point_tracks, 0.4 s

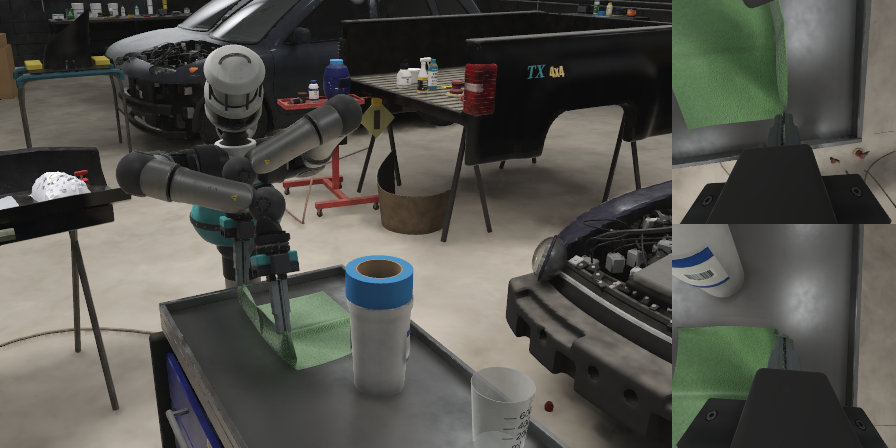R -98 191 1286, 14 99 -5, -90 10 -42, 2. L -200 118 1480, 0 98 22, -91 9 -42, 2. Camera 1828, -1 -93 -36
0: (273.7, 261.7, 1.292)
1: (287.8, 324.9, 1.291)
2: (276.6, 326.9, 1.281)
10: (239.9, 223.6, 1.454)
11: (236.3, 279.1, 1.476)
12: (246.4, 277.8, 1.485)

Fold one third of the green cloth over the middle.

0: (300.6, 271.3, 1.328)
1: (314.1, 333.2, 1.323)
2: (303.0, 335.0, 1.313)
10: (266.5, 232.8, 1.492)
11: (260.9, 287.2, 1.509)
12: (270.9, 286.3, 1.519)
